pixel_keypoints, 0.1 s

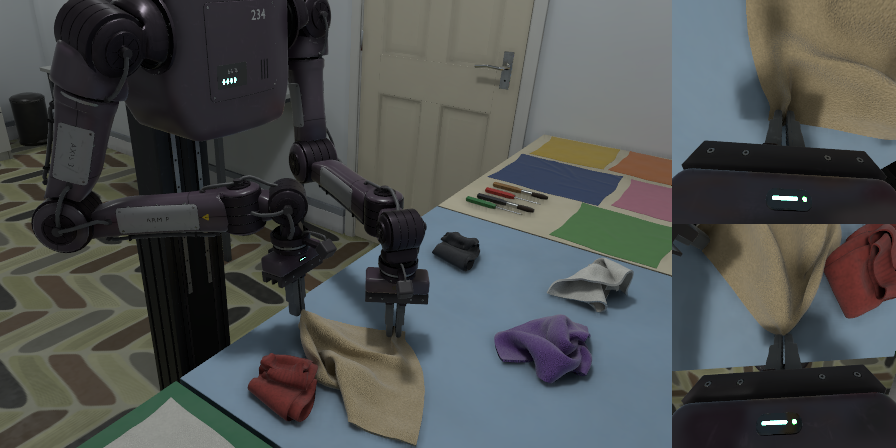R -72 153 1008, 5 92 39, -61 34 -72, 3. L 108 197 1023, -1 90 44, -100 -4 6, 5. Base. Camera 1425, 2 -90 -45

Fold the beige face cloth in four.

R457531488469615488459626484 L563560497552645494568645495 B500500500
